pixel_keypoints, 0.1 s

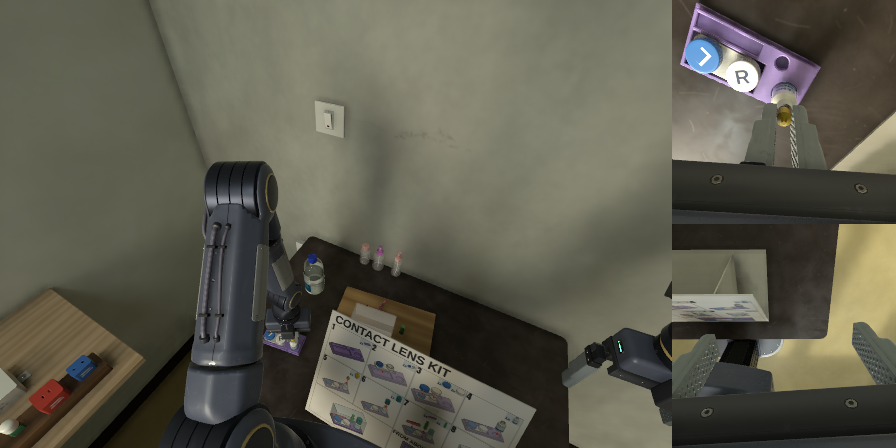R 401 243 425, 0 73 69, 91 28 -29, 110. L -122 318 844, 0 72 69, 100 -3 3, 11. Base. Camera 1590, 0 -72 -69

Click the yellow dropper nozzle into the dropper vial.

R846702500 L451637509459668508452669508 B500500500
